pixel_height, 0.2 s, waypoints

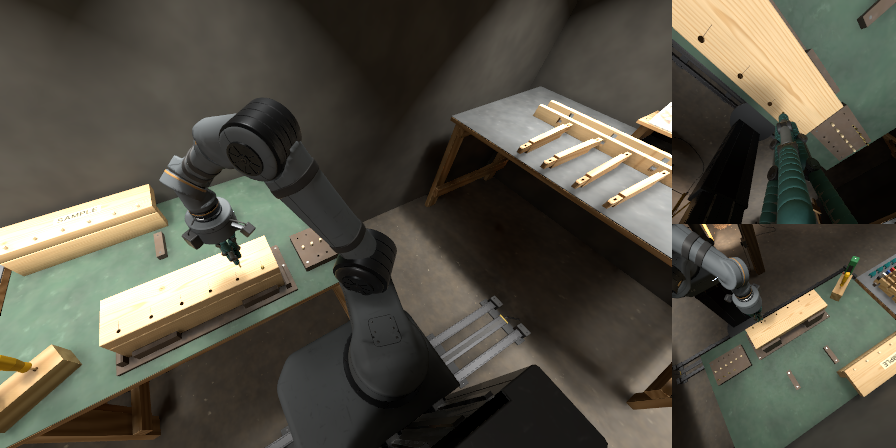R -286 642 390, 1 100 0, -48 0 88, 7. Base. Camera 867, 0 78 62, 100 0 0

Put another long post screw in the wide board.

R228265212500500500493 B500500500
